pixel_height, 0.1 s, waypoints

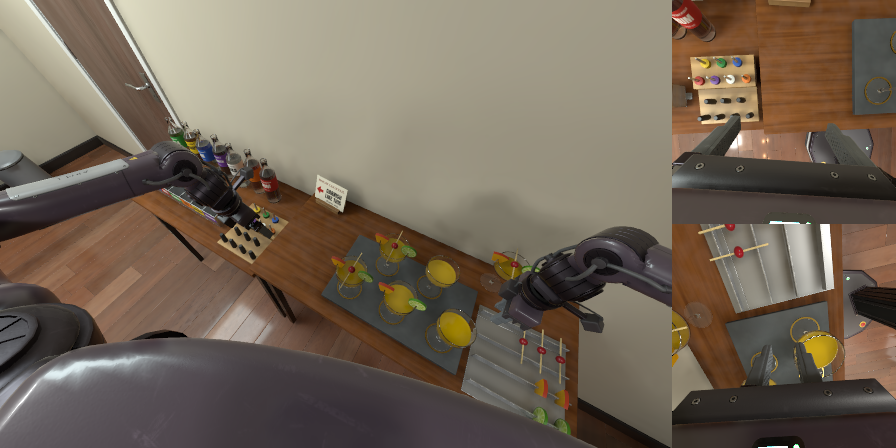R 392 603 167, -5 100 -1, -61 -4 -79, 29. L -236 576 413, 19 96 23, 78 0 -62, 110. Base. Camera 819, 0 81 58, 100 0 0

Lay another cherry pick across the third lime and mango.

R516322189499546498494 L254222243 B500500500
